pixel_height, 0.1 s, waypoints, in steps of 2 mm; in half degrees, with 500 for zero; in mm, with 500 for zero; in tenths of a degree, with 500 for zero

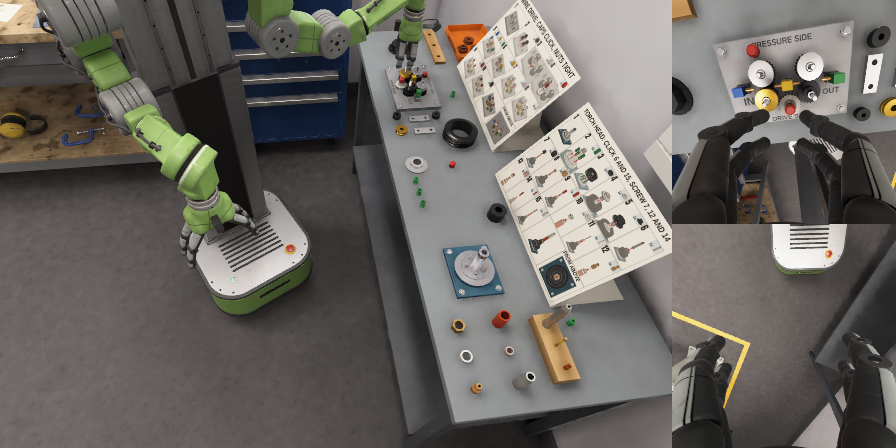R -230 787 473, 0 100 0, 83 0 56, 126, tips 18 -74 147, 18 74 147, -18 74 147, -18 -74 147. L 242 851 1204, -2 100 1, -4 1 -100, 32, tips 18 24 147, 18 -24 147, -18 -24 146, -18 24 146. Base. Camera 1761, 2 83 55, 100 -2 0

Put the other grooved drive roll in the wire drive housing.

R220240487500501500500i500500500m500500500r500500500 L404069455499537501499t500500500i500500500m500501500r500500500 B500501500
